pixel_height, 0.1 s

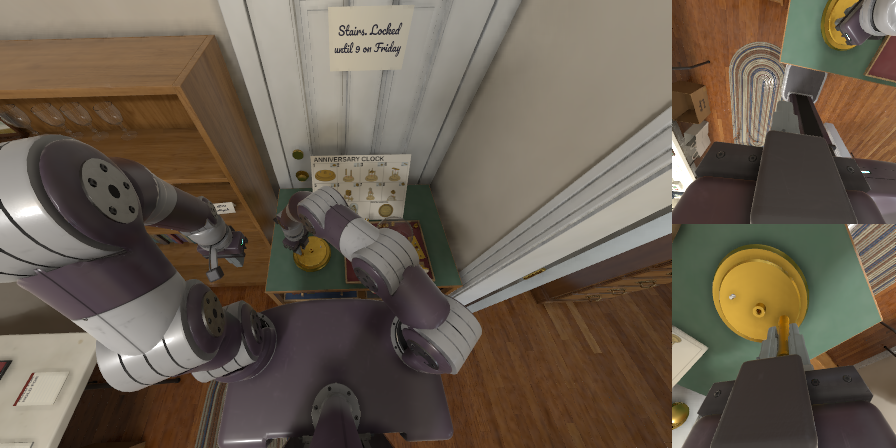R -155 816 400, 0 100 0, -47 0 -88, 17. L -276 576 248, 0 100 1, 100 0 4, 0. Base. Camera 900, -1 84 54, 100 1 0

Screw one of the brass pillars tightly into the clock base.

R299248084501504500491 L238260324 B500500500
